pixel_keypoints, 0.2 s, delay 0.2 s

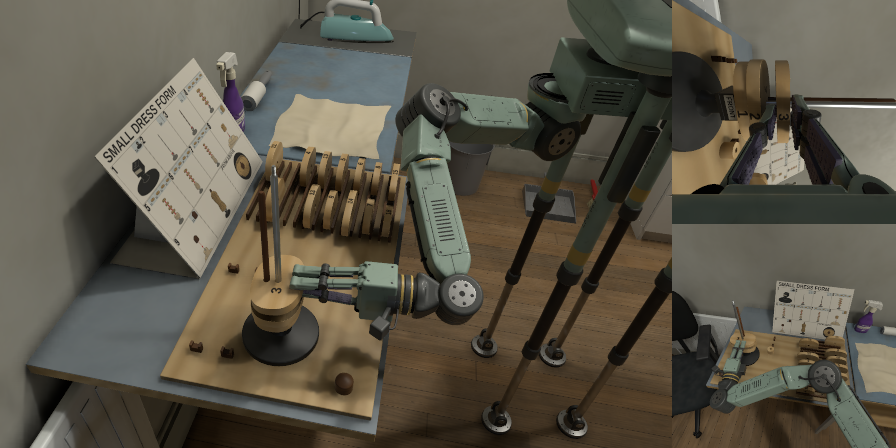R -53 97 819, -99 -9 6, 3 -75 -66, 19. Base. Camera 756, 4 -76 -65

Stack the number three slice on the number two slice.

R543600500468604505468573496
